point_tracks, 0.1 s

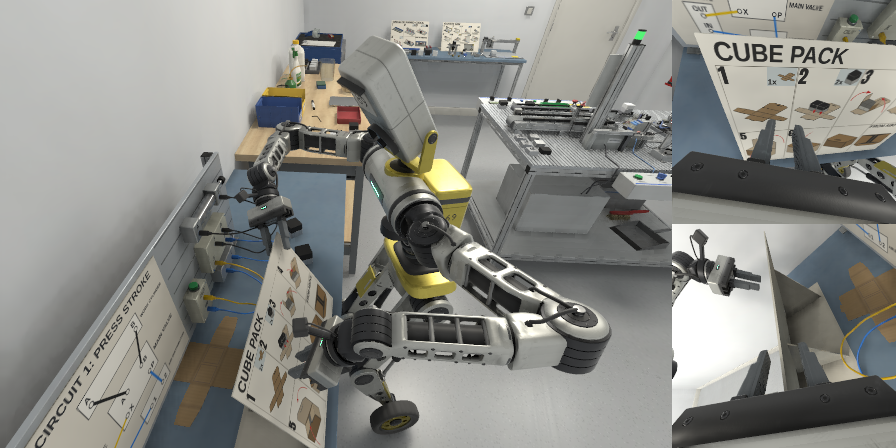R -147 61 857, 27 92 -28, -88 35 32, 40. L -71 269 648, -61 49 62, 30 -59 75, 24. Base. Camera 834, 2 -78 -62
0: (267.3, 204.1, 0.891)
1: (286.9, 243.0, 0.847)
2: (267.5, 250.7, 0.867)
10: (336.0, 346.9, 0.573)
11: (302.3, 353.2, 0.665)
12: (293.5, 374.1, 0.631)
base: (0.000, 0.000, 0.000)

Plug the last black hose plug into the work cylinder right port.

0: (264.8, 194.2, 0.898)
1: (284.2, 232.3, 0.855)
2: (265.1, 240.2, 0.874)
10: (336.0, 346.8, 0.573)
11: (302.3, 353.2, 0.665)
12: (293.5, 374.1, 0.631)
